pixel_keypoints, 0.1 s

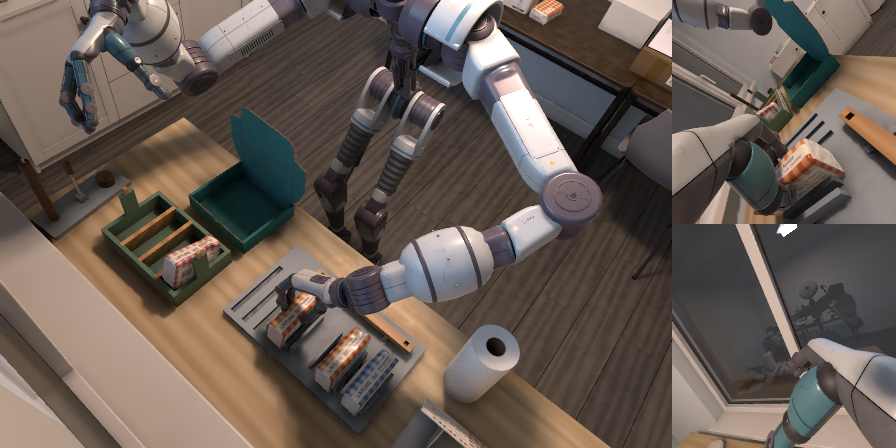R -363 -207 893, 50 85 15, -64 48 -60, 119, tips 21 -14 152, 30 130 154, 6 130 155. L -96 209 1248, -40 69 61, 76 62 -21, 31, tips 22 -32 153, 33 -83 155, 9 -83 154. Camera 1230, 11 -58 -81

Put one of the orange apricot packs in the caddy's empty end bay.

R252228500t500500500 L478577492465630494454617491t500494499i500504499m500503499
